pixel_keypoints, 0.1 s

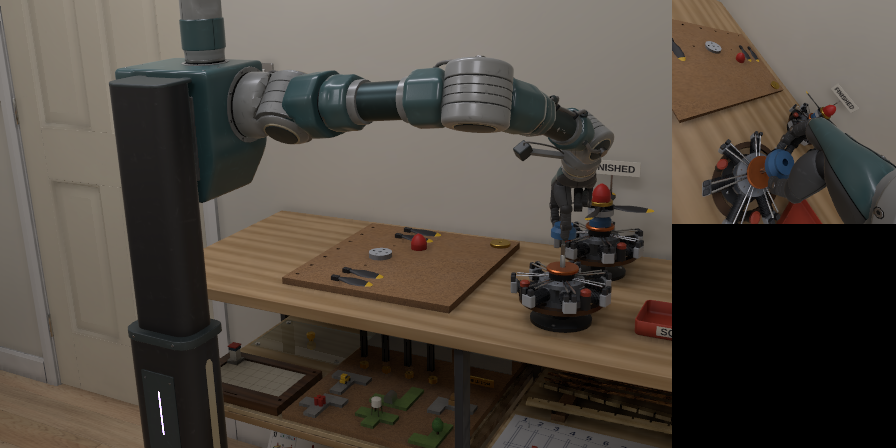R 423 7 1595, 4 95 30, 10 -31 95, 39, tips 16 18 124, 24 71 125, 7 72 125, -10 43 56, -22 41 51. Base. Camera 695, -5 -95 -30

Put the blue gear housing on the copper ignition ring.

R725425503725524508722512499t500512498i499494499m500494499r500499500l500500500 B500500500
